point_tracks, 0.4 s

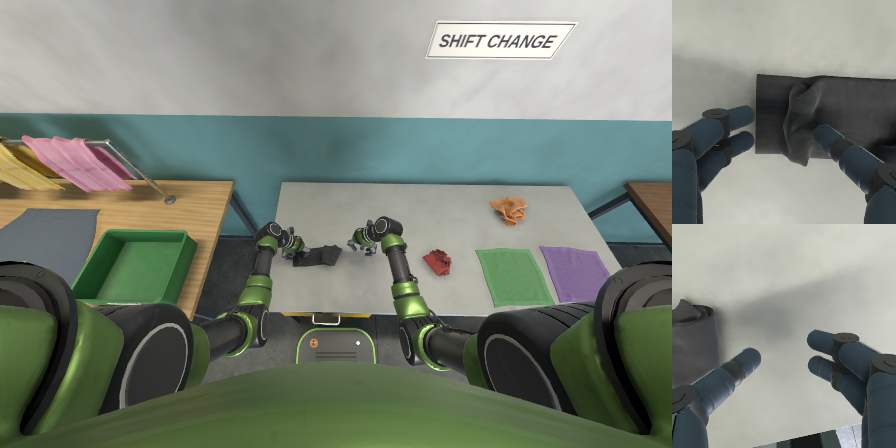R 109 112 966, 0 50 87, 97 22 -12, 37, tips 0 -27 145, 12 27 146, -12 27 146. L -177 144 1025, 0 50 87, 100 -8 5, 47, tips 0 32 145, 12 -31 146, -12 -31 146. Base. Head 0 60. Camera 1796, 0 -50 -87
0: (363.4, 236.6, 0.862)
1: (353.9, 247.5, 0.969)
2: (366.8, 250.6, 0.962)
3: (0.000, -0.027, 0.145)
4: (0.012, 0.027, 0.146)
5: (-0.012, 0.027, 0.146)
10: (292.1, 243.5, 0.921)
11: (303.7, 253.9, 1.027)
12: (289.1, 255.1, 1.024)
13: (0.000, 0.032, 0.145)
14: (0.012, -0.031, 0.146)
15: (-0.012, -0.031, 0.146)
base: (0.000, 0.000, 0.000)
head: (-0.001, 1.047)

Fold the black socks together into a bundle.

3: (0.000, -0.028, 0.145)
5: (-0.012, 0.026, 0.146)
10: (293.0, 245.2, 0.935)
11: (304.3, 255.2, 1.041)
12: (289.9, 256.5, 1.038)
13: (0.000, 0.033, 0.145)
14: (0.012, -0.032, 0.146)
